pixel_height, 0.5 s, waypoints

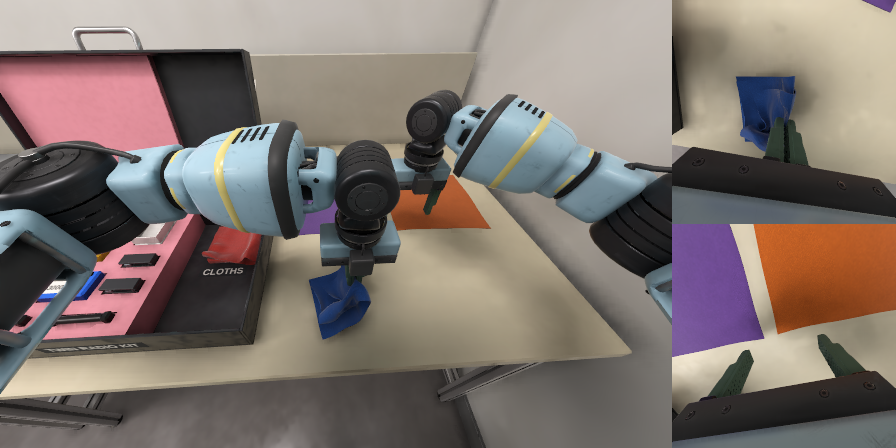R 165 348 396, 0 100 0, 100 0 6, 90. L 33 354 217, 0 100 0, 100 0 6, 3. Base. Head 0 45. Camera 421, 0 71 71, 100 0 0

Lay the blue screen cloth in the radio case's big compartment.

R405208073 L310241169500499500501 B500500500
